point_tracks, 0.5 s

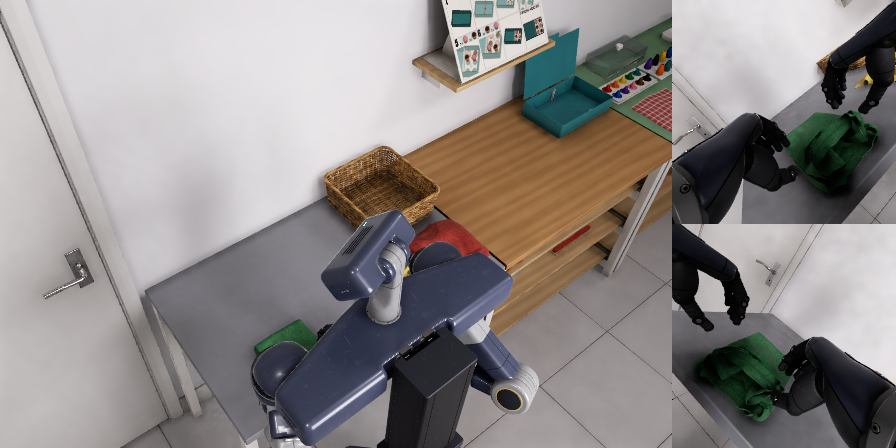R -22 351 1741, -40 51 76, -76 -65 4, 30, tips 15 24 124, 21 70 125, 4 69 125, -12 70 121, -27 72 109. L -142 411 1676, -3 23 97, 25 94 -22, 30, tips 15 -24 124, 21 -69 125, 4 -70 125, -12 -70 122, -28 -72 109. Base. Camera 2389, 0 -69 -73
0: (344.9, 333.3, 1.650)
1: (333.9, 355.9, 1.740)
2: (320.1, 343.8, 1.742)
3: (0.015, 0.024, 0.124)
4: (0.021, 0.070, 0.125)
5: (0.004, 0.069, 0.125)
6: (-0.012, 0.070, 0.121)
7: (-0.027, 0.072, 0.109)
10: (279.1, 377.7, 1.560)
11: (284.0, 386.9, 1.671)
12: (279.5, 368.0, 1.682)
13: (0.015, -0.024, 0.124)
14: (0.021, -0.069, 0.125)
15: (0.004, -0.070, 0.125)
16: (-0.012, -0.070, 0.122)
17: (-0.028, -0.072, 0.109)
base: (0.000, 0.000, 0.000)

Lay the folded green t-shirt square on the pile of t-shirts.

0: (324.7, 327.4, 1.652)
1: (321.9, 354.0, 1.737)
2: (307.5, 342.5, 1.748)
3: (0.015, 0.023, 0.125)
5: (0.004, 0.070, 0.125)
6: (-0.013, 0.069, 0.122)
7: (-0.028, 0.071, 0.110)
10: (259.8, 361.9, 1.567)
11: (268.6, 379.3, 1.669)
12: (264.7, 360.6, 1.688)
13: (0.015, -0.023, 0.125)
15: (0.004, -0.069, 0.125)
17: (-0.027, -0.072, 0.109)
